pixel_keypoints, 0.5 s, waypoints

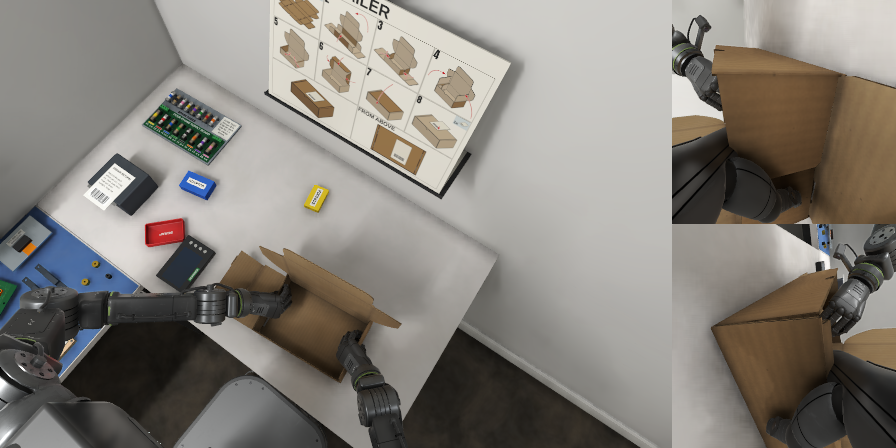R 52 289 1050, 33 -18 93, -86 -47 21, 4, tips 12 30 103, 18 47 104, 4 47 104, -11 47 102, -23 48 92. L -134 175 1096, 34 -34 88, -85 -50 14, 0, tips 13 -33 104, 17 -43 105, 5 -42 104, -10 -41 102, -23 -40 91. Base. Camera 1112, 0 -37 -93

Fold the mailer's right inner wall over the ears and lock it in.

R505718513523683513517678511t501509497i499498499m499500500r501498500l500500500 L422641505442600505449606505t502470484i498520489m500507496r501504498l501501500 B500500500
